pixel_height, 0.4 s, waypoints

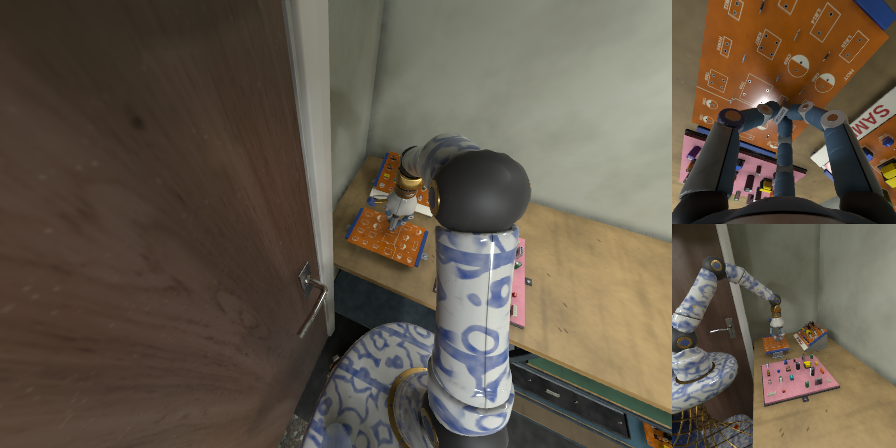R 189 618 451, 0 100 -1, 43 1 90, 7, tips 0 -14 147, 8 7 144, -8 7 144. Base. Camera 678, 0 81 59, 100 0 0

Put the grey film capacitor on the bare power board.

R393225052492500503493t500508496i495495497m505495497 B500500500
